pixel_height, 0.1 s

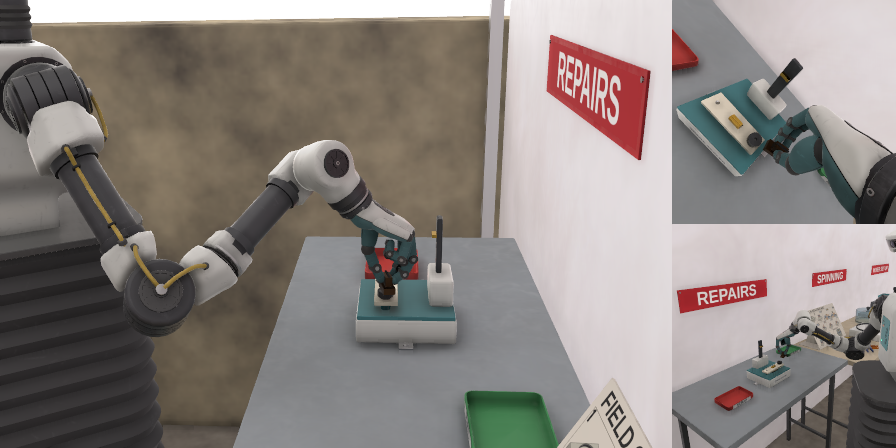R 77 464 1149, 0 100 0, 98 0 22, 7, tips 15 35 124, 24 58 125, 6 57 125, -10 43 56, -22 42 51. Base. Camera 591, -1 31 95, 100 2 0

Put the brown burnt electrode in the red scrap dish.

R385260128500489500493t502515495i499493497m500493496r500500500l501500500 B500500500
